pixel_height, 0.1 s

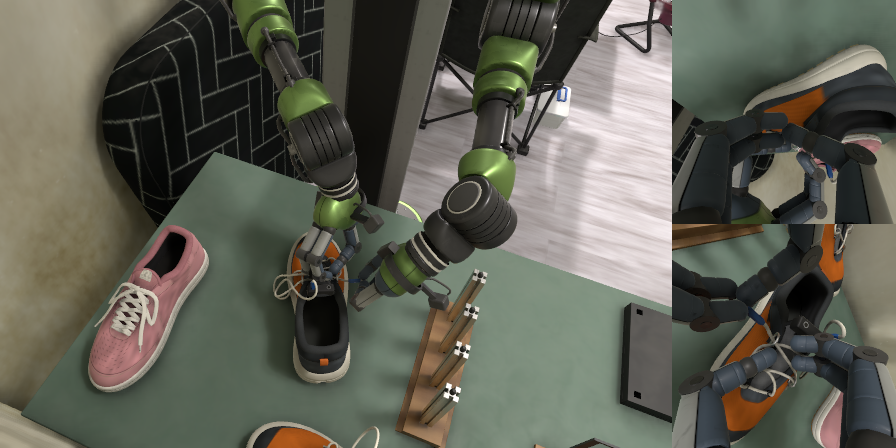R 16 680 353, -14 75 -65, -66 -56 -51, 13, tips 0 -15 129, 12 15 130, -12 14 131. L 75 682 342, -41 89 22, -59 -7 -81, 0, tips 0 7 129, 12 -5 130, -12 -6 130. Base. Camera 790, 4 83 56, 100 -4 0

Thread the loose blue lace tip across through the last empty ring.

R326276110500500500501t500500501i500499500m500500500 L366283111t500499499i500500500m500502499 B500500500
